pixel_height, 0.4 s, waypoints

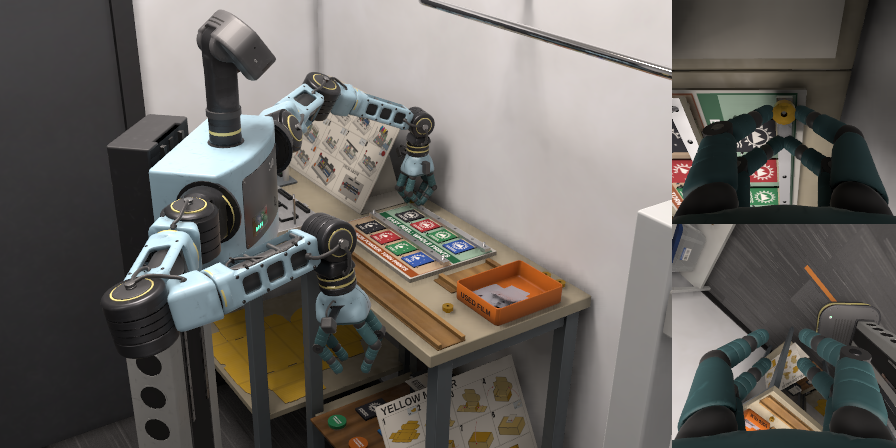R 15 827 1190, 17 98 -4, -96 17 23, 30, tips 19 -23 131, 19 23 131, -19 23 131, -19 -23 131. L 200 989 2164, 0 100 1, 87 0 50, 18, tips 19 17 130, 19 -17 130, -19 -5 127, -19 6 127. Base. Camera 1018, -1 44 90, 100 2 0

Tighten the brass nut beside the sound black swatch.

R353358191500500500501t500500500i500501501m500500500r500499499 L408198030499621500485t500485494i500523490m500511493r500488493 B500500500
